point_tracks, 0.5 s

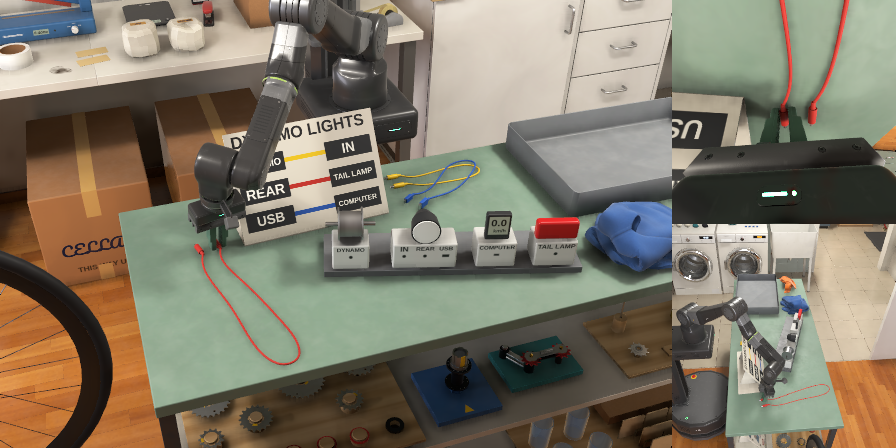R -255 39 1706, -10 69 72, -85 31 -41, 12. Base. Camera 1041, -1 -81 -59
0: (215.9, 201.5, 1.619)
1: (223.4, 238.6, 1.712)
2: (209.6, 243.5, 1.699)
base: (0.000, 0.000, 0.000)

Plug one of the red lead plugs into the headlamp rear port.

0: (217.6, 192.5, 1.598)
1: (222.6, 231.3, 1.689)
2: (213.9, 234.3, 1.681)
